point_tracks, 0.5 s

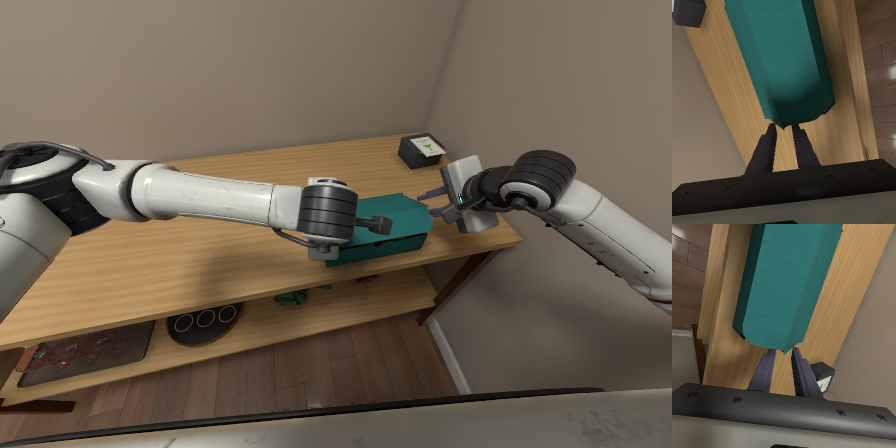R 219 -47 545, -14 3 99, -31 -95 -1, 27. L -39 -4 509, -12 3 99, 1 100 -3, 26. Base. Head -4 50. Camera 509, 0 -64 -77
0: (459.3, 196.4, 0.426)
1: (428.0, 213.0, 0.545)
2: (422.1, 194.7, 0.544)
10: (320.6, 218.8, 0.390)
11: (317.8, 231.6, 0.508)
12: (317.7, 211.2, 0.510)
base: (0.000, 0.000, 0.000)
head: (-0.071, 0.872)

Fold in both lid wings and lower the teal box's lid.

0: (457.2, 211.3, 0.445)
1: (431.2, 226.0, 0.563)
2: (418.7, 212.2, 0.563)
10: (320.0, 234.7, 0.407)
11: (314.3, 246.5, 0.522)
12: (322.2, 228.6, 0.529)
